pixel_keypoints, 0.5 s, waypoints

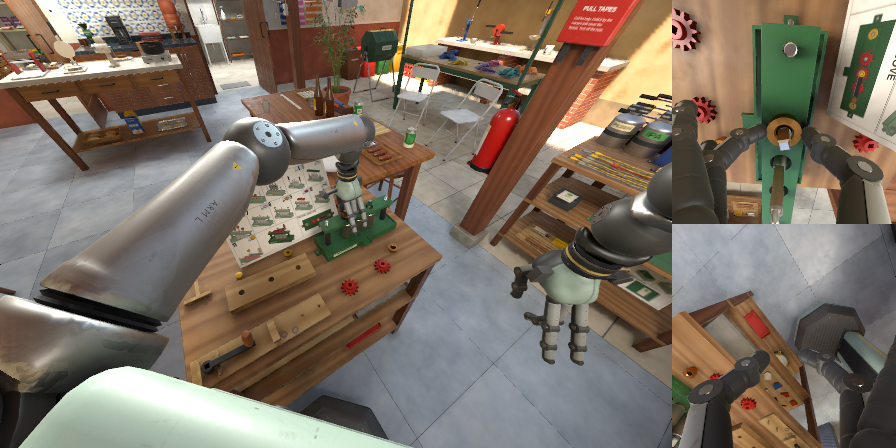R 389 163 461, -1 69 73, 1 73 -69, 28, tips 0 -24 145, 23 102 129, 0 23 147, -23 100 132. L 35 -38 774, 1 71 71, -51 -60 61, 33, tips 0 26 145, 23 -88 140, 0 -24 146, -23 -78 145. Base. Camera 678, 0 -69 -72

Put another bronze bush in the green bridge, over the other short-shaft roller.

R730571499679598504694636495t500500500i500500500m500500500r500504496 L510439500504474505514491495t500506500i500488491m500493500r500478486 B500500500
